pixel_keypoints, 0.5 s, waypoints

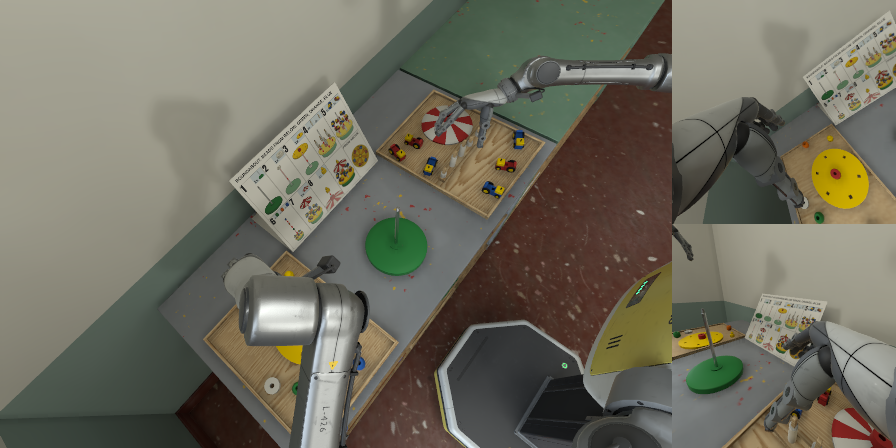R 343 -238 1002, -27 81 51, -95 -31 -2, 104, tips 9 -10 133, 25 112 135, 6 113 135, -11 113 131. L -111 117 631, 13 45 89, 75 54 -38, 104, tips 9 10 133, 25 -112 135, 6 -113 135, -11 -113 131. Base. Camera 1013, -13 -44 -89

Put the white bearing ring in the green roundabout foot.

R647313514652387499608370511t500500500i500500500m500500500r500500500 L413565500461632500413567500 B500500500
